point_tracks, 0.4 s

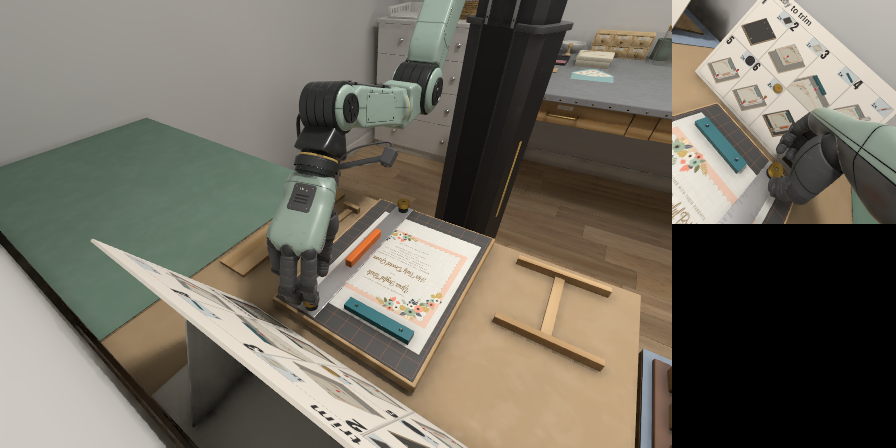R -34 89 523, 2 80 60, -37 56 -74, 40, tips 19 26 149, 31 85 150, 8 86 150, -13 49 79. Base. Camera 476, -4 -78 -62
0: (308.5, 217.3, 0.452)
1: (321.1, 267.0, 0.546)
2: (305.1, 293.1, 0.501)
3: (0.019, 0.026, 0.149)
4: (0.031, 0.085, 0.150)
5: (0.008, 0.086, 0.150)
6: (-0.013, 0.049, 0.079)
base: (0.000, 0.000, 0.000)

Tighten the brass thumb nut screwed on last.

0: (304.4, 221.5, 0.450)
1: (313.4, 269.8, 0.545)
2: (308.3, 297.3, 0.499)
3: (0.019, 0.027, 0.148)
4: (0.031, 0.081, 0.150)
5: (0.008, 0.082, 0.149)
6: (-0.013, 0.049, 0.080)
